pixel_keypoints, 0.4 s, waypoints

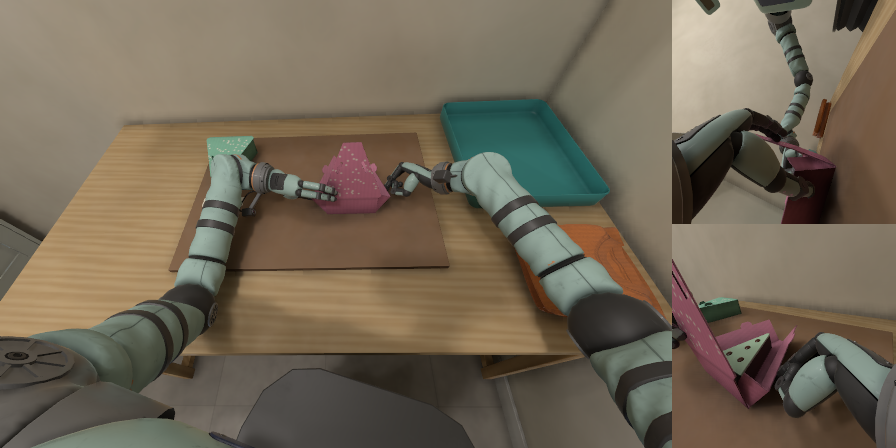R 112 -73 630, -71 55 44, -27 -79 55, 0, tips 18 37 68, 15 41 105, 5 37 62. L -29 -58 596, 84 20 51, -51 -4 86, 66, tips 13 0 105, 17 -78 105, 4 -79 105. Camera 525, -5 -56 -82

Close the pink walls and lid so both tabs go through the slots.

R587397481544455482541444482t500500500i500499500m500500500 L438425504485456484501446486t500500500i500500500m499501501
